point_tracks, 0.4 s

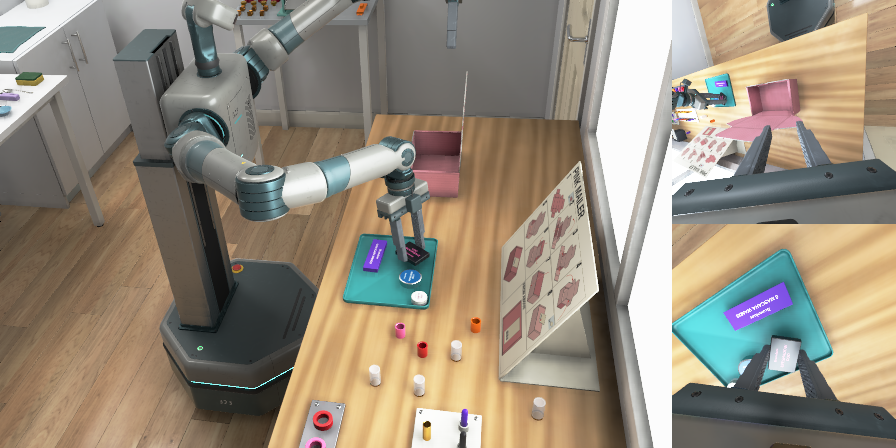R 183 63 1668, 19 85 48, 75 -44 49, 51. L 327 -512 1943, -2 99 17, 20 -16 97, 46. Base. Camera 1104, -8 -79 -60
0: (403.3, 206.2, 1.610)
1: (400.0, 255.7, 1.651)
2: (420.3, 242.1, 1.686)
10: (452.4, -1.5, 1.922)
11: (450.8, 43.6, 1.975)
12: (450.0, 41.4, 1.911)
base: (0.000, 0.000, 0.000)

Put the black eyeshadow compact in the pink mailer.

0: (409.8, 157.1, 1.606)
1: (409.3, 207.5, 1.648)
2: (425.0, 194.6, 1.685)
10: (452.1, -1.7, 1.922)
11: (450.6, 43.4, 1.974)
12: (449.8, 41.3, 1.911)
